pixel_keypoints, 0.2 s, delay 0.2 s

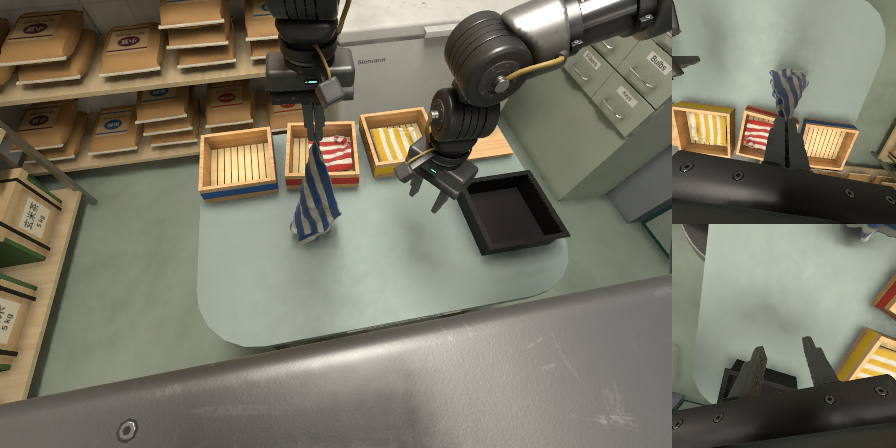R 178 -51 615, 0 50 87, -69 -62 36, 45. L -34 -148 495, 0 49 87, -100 8 -5, 2. Camera 686, 0 -49 -87

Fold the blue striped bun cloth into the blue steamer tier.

R605403509601478509574451507 L478252504477358506487359501
